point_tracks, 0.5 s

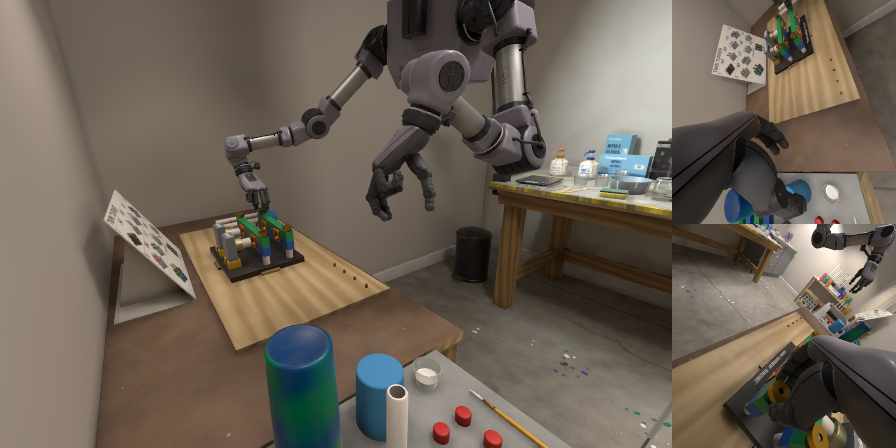R -285 -57 1215, 3 96 29, 72 19 -67, 26, tips 15 26 124, 22 68 125, 5 67 126, -11 40 66, -27 37 59. L 127 -28 581, 21 98 -3, 85 -20 -49, 65, tips 15 -7 125, 24 -86 125, 5 -87 125, -11 -40 66, -27 -37 60. Base. Camera 466, -5 -95 -32
0: (256.0, 176.0, 1.180)
1: (255.8, 206.9, 1.231)
2: (262.7, 208.8, 1.199)
3: (0.015, 0.026, 0.124)
4: (0.022, 0.068, 0.125)
5: (0.005, 0.067, 0.126)
6: (-0.011, 0.040, 0.066)
7: (-0.027, 0.037, 0.059)
10: (391.1, 142.9, 0.584)
11: (428.8, 202.2, 0.560)
12: (383.8, 212.7, 0.602)
13: (0.015, -0.007, 0.125)
14: (0.024, -0.086, 0.125)
15: (0.005, -0.087, 0.125)
16: (-0.011, -0.040, 0.066)
17: (-0.027, -0.037, 0.060)
base: (0.000, 0.000, 0.000)

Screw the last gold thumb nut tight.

0: (255.9, 175.9, 1.178)
1: (257.4, 207.2, 1.223)
2: (261.6, 208.2, 1.207)
3: (0.017, 0.048, 0.118)
4: (0.021, 0.056, 0.122)
5: (0.005, 0.055, 0.121)
6: (-0.011, 0.040, 0.063)
7: (-0.027, 0.037, 0.056)
10: (391.2, 143.1, 0.584)
11: (428.9, 202.5, 0.560)
12: (383.8, 212.9, 0.602)
13: (0.015, -0.007, 0.124)
14: (0.024, -0.086, 0.126)
15: (0.005, -0.088, 0.125)
16: (-0.011, -0.040, 0.065)
